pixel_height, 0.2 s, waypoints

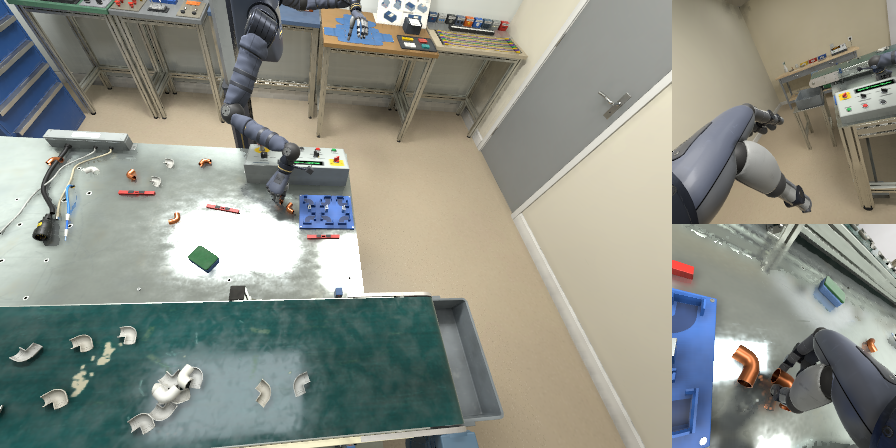R -118 980 757, -1 100 1, -48 0 -88, 8, tips 14 31 124, 15 64 125, 7 44 65, -10 42 57, -22 41 52. L 186 683 1682, -8 81 -57, -40 50 77, 96, tips 15 12 123, 21 -106 124, 4 -106 125, -13 -107 122, -28 -104 102. Base. Camera 1011, 11 83 55, 99 -13 0

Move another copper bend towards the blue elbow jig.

R280201023500500500492t500507498i501494498m500500500r500500500l500500501 L353036328i500500500m500500500 B500500500
